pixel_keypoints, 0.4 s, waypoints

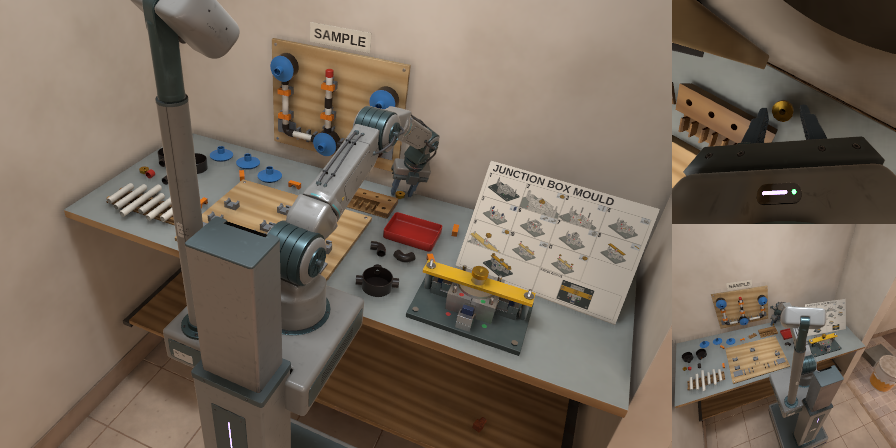R 212 -103 1861, -21 65 73, 98 9 20, 46. Base. Camera 1868, 4 -81 -58

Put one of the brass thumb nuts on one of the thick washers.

R575413502 B500500500
